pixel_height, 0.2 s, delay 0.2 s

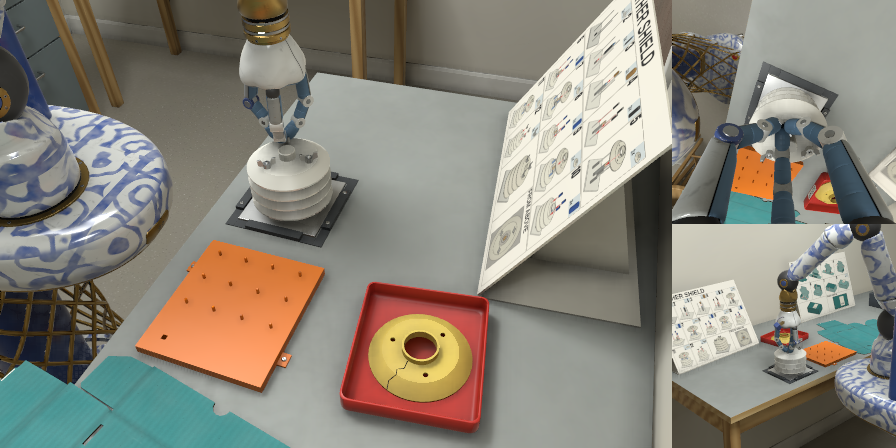R -106 507 726, 1 100 -1, 88 -1 -48, 3, tips 0 -13 145, 8 5 146, -6 1 145. Base. Camera 614, -4 69 72, 100 6 0

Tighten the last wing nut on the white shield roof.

R281131106501612500497t500506498i491493495m507498496 B500500500
